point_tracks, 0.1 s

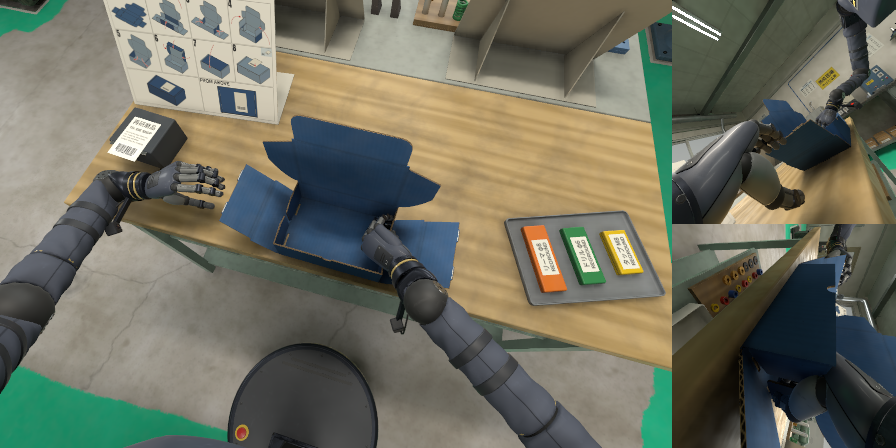R 114 18 700, 33 -43 84, -91 -37 17, 0, tips 15 34 123, 20 47 124, 4 48 125, -13 49 122, -27 50 109. L -275 -58 690, 85 23 47, -53 31 79, 72, tips 15 -3 125, 21 -90 125, 4 -90 126, -12 -91 122, -27 -92 108. Base. Camera 1527, -1 -39 -92
0: (373.4, 259.1, 0.599)
1: (389.3, 232.7, 0.699)
2: (381.0, 229.4, 0.702)
3: (0.015, 0.034, 0.123)
4: (0.020, 0.047, 0.124)
5: (0.004, 0.048, 0.125)
6: (-0.013, 0.049, 0.122)
7: (-0.027, 0.050, 0.109)
10: (150.8, 181.6, 0.633)
11: (207.7, 204.6, 0.726)
12: (216.3, 189.0, 0.653)
13: (0.015, -0.003, 0.125)
14: (0.021, -0.090, 0.125)
15: (0.004, -0.090, 0.126)
16: (-0.012, -0.091, 0.122)
17: (-0.027, -0.092, 0.108)
base: (0.000, 0.000, 0.000)

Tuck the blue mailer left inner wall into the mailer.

0: (373.8, 259.5, 0.604)
1: (389.8, 233.0, 0.703)
2: (381.6, 229.7, 0.706)
3: (0.017, 0.047, 0.119)
4: (0.020, 0.040, 0.121)
5: (0.005, 0.044, 0.122)
6: (-0.012, 0.047, 0.121)
10: (157.9, 180.6, 0.625)
11: (209.9, 205.6, 0.727)
12: (224.4, 191.8, 0.661)
13: (0.015, -0.004, 0.125)
